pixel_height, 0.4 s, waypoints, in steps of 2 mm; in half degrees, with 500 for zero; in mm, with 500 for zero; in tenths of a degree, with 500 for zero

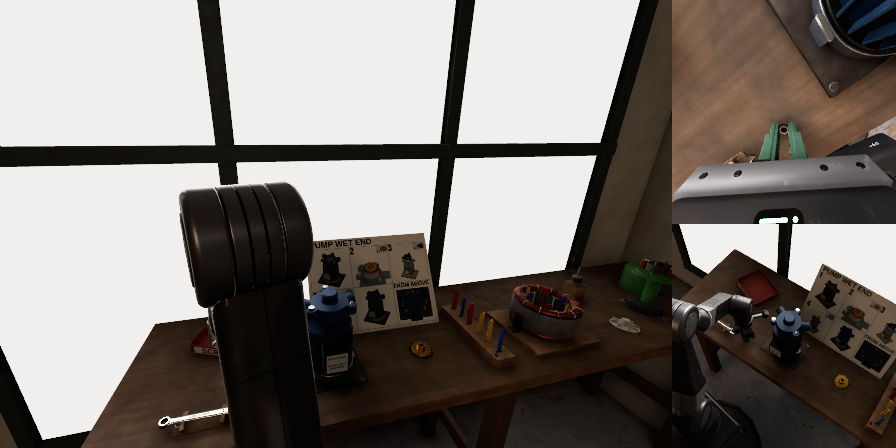R -156 576 484, 0 100 0, 94 0 -33, 12. Base. Camera 1350, 0 30 95, 100 0 0

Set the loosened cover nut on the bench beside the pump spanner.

R267398387500500500514
